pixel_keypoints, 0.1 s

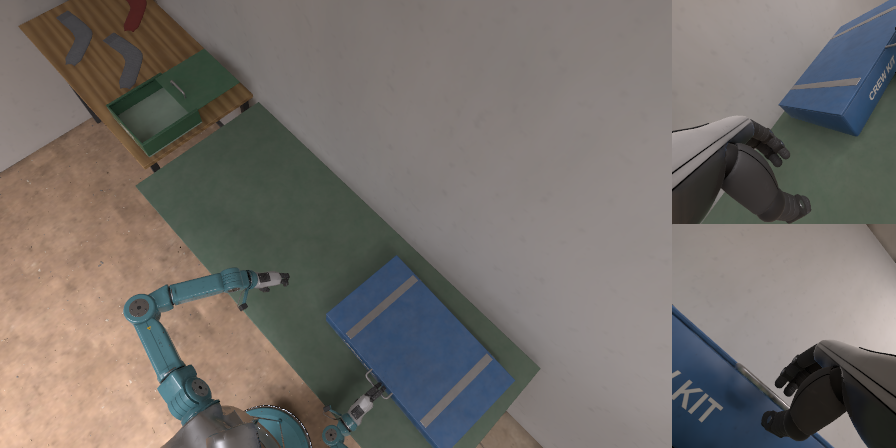R 148 599 1624, 62 -28 74, 44 -65 -62, 32, tips 15 23 124, 21 70 125, 4 70 125. L -219 228 1635, 9 36 93, -93 36 -5, 51, tips 15 -14 125, 21 -80 125, 4 -79 125. Base. Camera 1827, 4 -41 -91

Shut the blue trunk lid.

R516780488533754487539747490t500500500i500500499m500500500 L432579500429598500449585500t500500500i500500500m500500500 B500500500
